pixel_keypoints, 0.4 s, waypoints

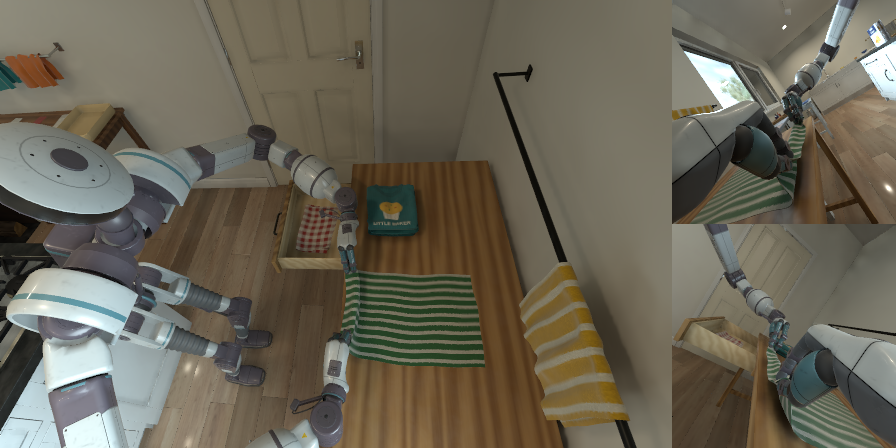R 18 372 1016, 22 -2 98, 11 -99 -5, 0, tips 21 51 151, 30 66 153, 6 65 152. L 48 159 1165, 15 95 28, 2 -29 96, 0, tips 21 -49 154, 30 -62 155, 6 -60 155. Base. Camera 1886, -12 -58 -81

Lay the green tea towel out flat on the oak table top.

R485702541493683537494675537t502510496i499492497m500498499 L499528531503569533502574534t502479493i499514495m501506497 B500500500
